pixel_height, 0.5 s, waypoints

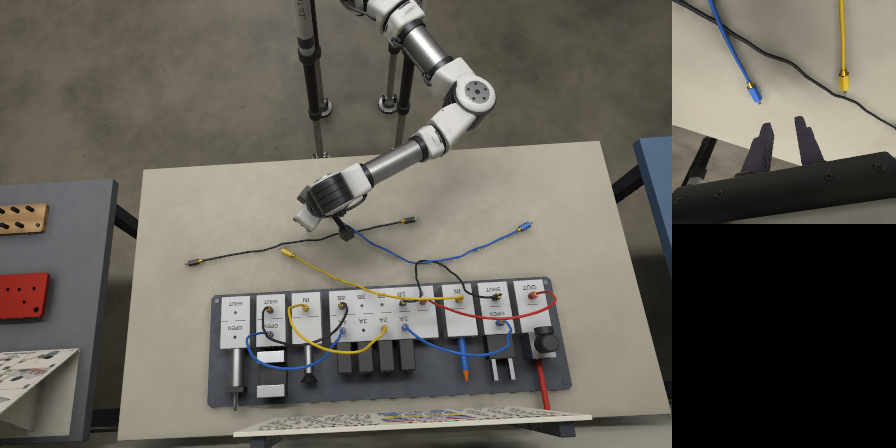R -105 1026 391, -28 94 21, -58 1 -81, 28. Base. Camera 1110, -4 94 33, 100 4 0

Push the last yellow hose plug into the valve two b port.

R286247055509488516500 B500500500
